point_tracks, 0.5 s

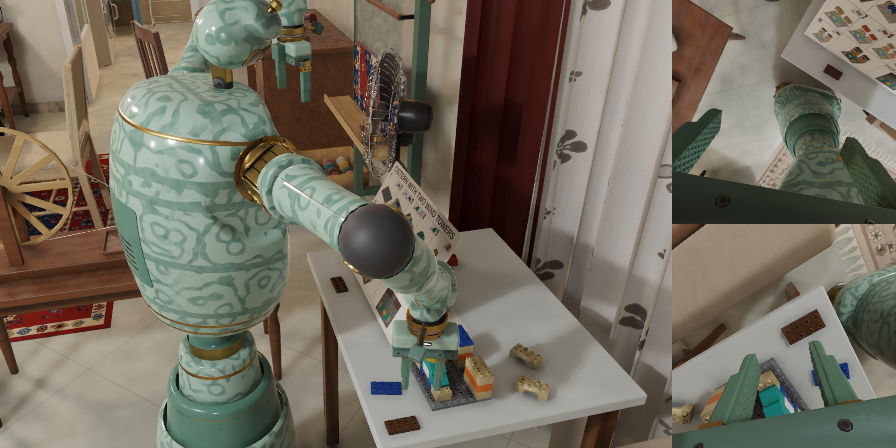R 154 284 1122, 0 88 48, -100 -3 6, 46. L -103 -324 1502, 1 87 50, 53 42 -74, 110. Base. Camera 932, -1 -87 -49
0: (425.0, 327.6, 1.064)
1: (438.7, 381.5, 1.120)
2: (402.0, 379.8, 1.124)
10: (290.2, 38.3, 1.442)
11: (305.6, 96.1, 1.454)
12: (280.0, 81.9, 1.550)
base: (0.000, 0.000, 0.000)

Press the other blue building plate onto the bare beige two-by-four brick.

0: (415.4, 319.7, 1.098)
1: (426.9, 366.8, 1.167)
2: (395.3, 375.7, 1.146)
10: (290.3, 38.8, 1.443)
11: (305.7, 96.5, 1.456)
12: (280.1, 82.2, 1.552)
